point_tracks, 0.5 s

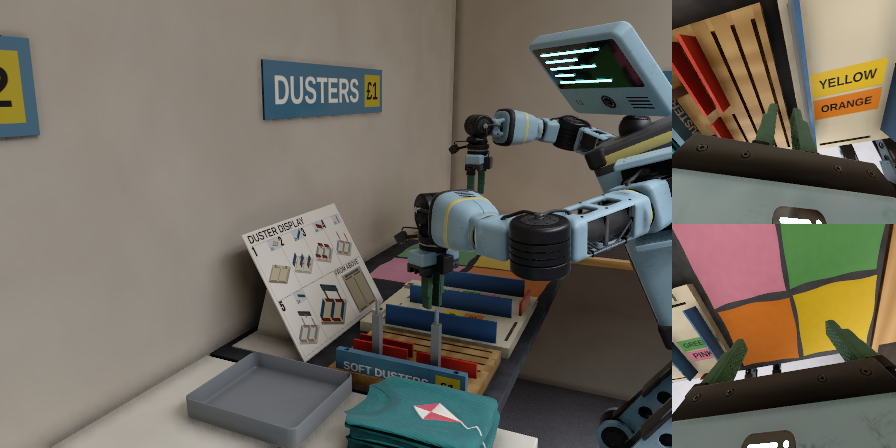R 443 -100 1832, 1 98 21, 47 -19 86, 110. L 211 171 1273, 1 98 22, 81 -13 57, 20. Base. Camera 551, -1 -98 -21
0: (476.5, 153.3, 1.808)
1: (469.4, 194.2, 1.776)
2: (480.2, 188.6, 1.889)
10: (432.7, 247.8, 1.247)
11: (437.5, 298.6, 1.284)
12: (424.6, 302.4, 1.262)
base: (0.000, 0.000, 0.000)

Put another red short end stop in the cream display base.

0: (476.5, 153.4, 1.808)
1: (469.4, 194.3, 1.776)
2: (480.2, 188.6, 1.889)
10: (399.3, 255.4, 1.195)
11: (402.8, 307.5, 1.237)
12: (393.8, 313.2, 1.205)
